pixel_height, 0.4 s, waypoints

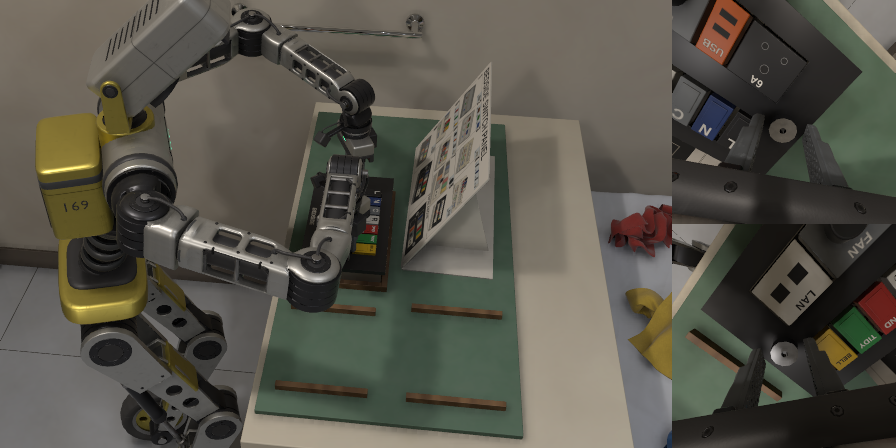R 25 1223 1263, 0 100 0, 64 0 77, 42. L 52 1223 1510, 0 100 0, -31 0 95, 42. Base. Camera 1311, 1 67 74, 100 -1 0

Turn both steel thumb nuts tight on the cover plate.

R337229159500499500500 L350149158
